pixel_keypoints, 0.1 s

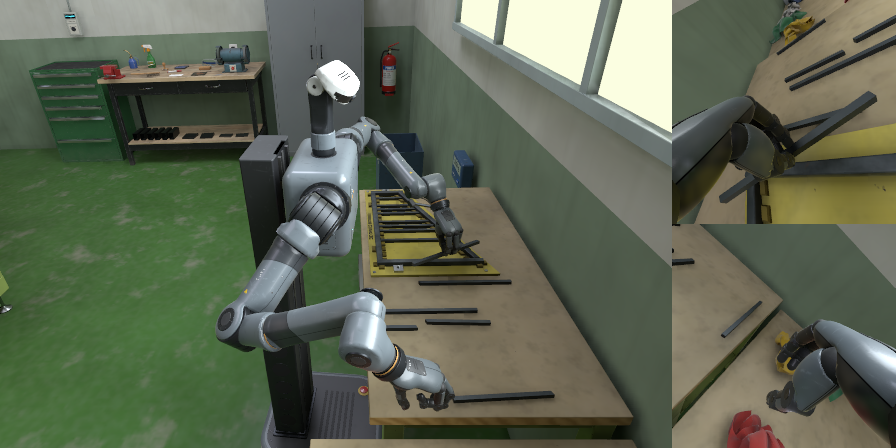R 163 342 852, 9 85 51, 99 -11 1, 41, tips 17 18 124, 26 76 125, 6 76 125, -13 41 66. L 366 87 1471, 8 89 46, -41 -39 82, 6, tips 16 -37 123, 25 -59 124, 6 -59 124, -13 -42 57. Base. Camera 909, -4 -86 -51

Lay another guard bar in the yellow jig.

R584698499566766499601759499t500500499i500501500r500500500 L600479526598525523599528528t506465481i499517492m500517490r500501500 B500500500
